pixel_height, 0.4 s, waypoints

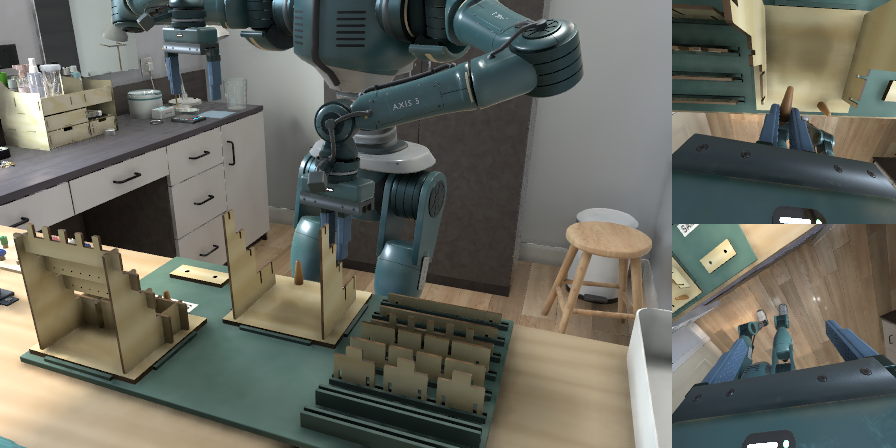R -283 175 1148, 0 100 0, -79 0 61, 110. L -4 383 836, -3 100 -6, -84 1 55, 14. Base. Camera 487, 0 38 93, 100 1 0

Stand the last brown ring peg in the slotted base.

R194090312 L414256107502553497486 B500500500
